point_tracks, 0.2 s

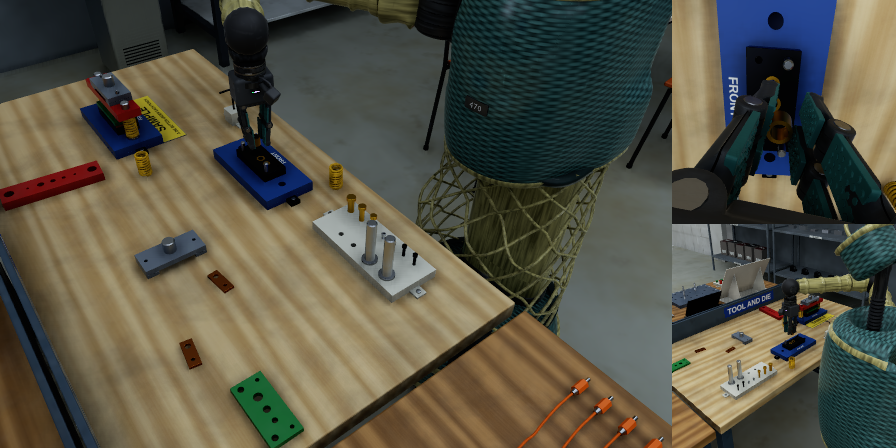R -172 -192 1248, -1 75 67, -91 27 -31, 21. Base. Camera 1632, 1 -74 -67
0: (250.5, 83.3, 1.168)
1: (264.3, 131.8, 1.254)
2: (246.3, 135.9, 1.242)
base: (0.000, 0.000, 0.000)

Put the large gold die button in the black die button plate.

0: (249.2, 85.1, 1.198)
1: (258.6, 133.1, 1.281)
2: (249.9, 135.1, 1.275)
